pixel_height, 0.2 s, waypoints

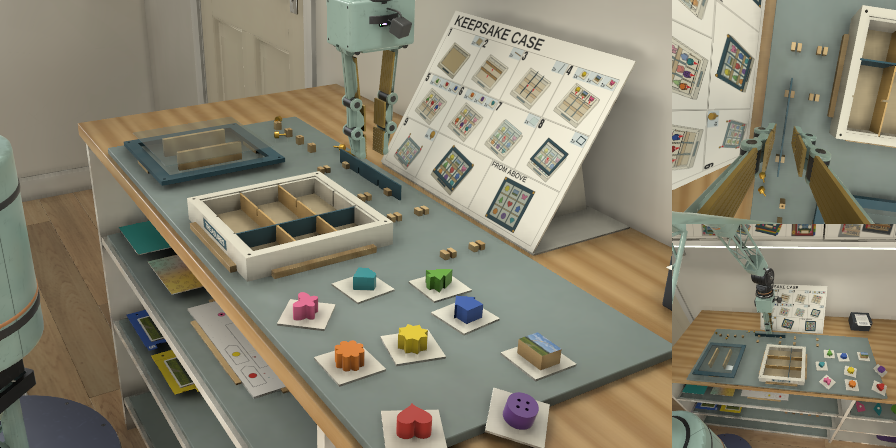R 55 463 1315, 1 100 0, -87 1 -48, 30. Base. Camera 546, 0 43 91, 100 0 0

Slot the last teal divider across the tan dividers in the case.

R368143078500500500500 B500500500
